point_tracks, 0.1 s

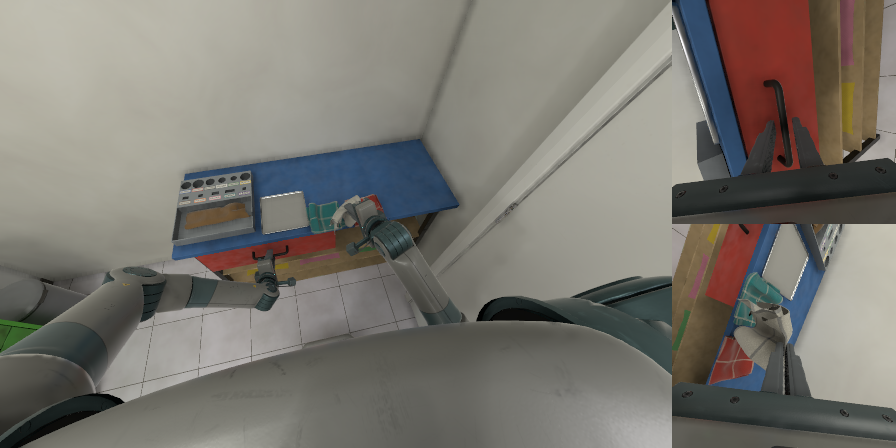R 43 -51 773, -34 -34 88, -34 -82 -46, 4. L -270 133 990, -18 -38 91, 13 91 40, 28. Base. Head -12 58. Camera 1607, 0 -53 -85
0: (364.9, 219.7, 0.668)
1: (349.5, 210.5, 0.779)
2: (347.2, 204.3, 0.768)
10: (267.8, 271.1, 0.881)
11: (271.4, 259.8, 0.999)
12: (268.7, 250.0, 0.980)
base: (0.000, 0.000, 0.000)
head: (-0.210, 1.014)

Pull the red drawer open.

0: (364.9, 219.7, 0.668)
1: (349.6, 210.9, 0.779)
2: (347.1, 203.9, 0.767)
10: (268.0, 270.5, 0.884)
11: (271.5, 259.3, 1.003)
12: (268.8, 249.5, 0.984)
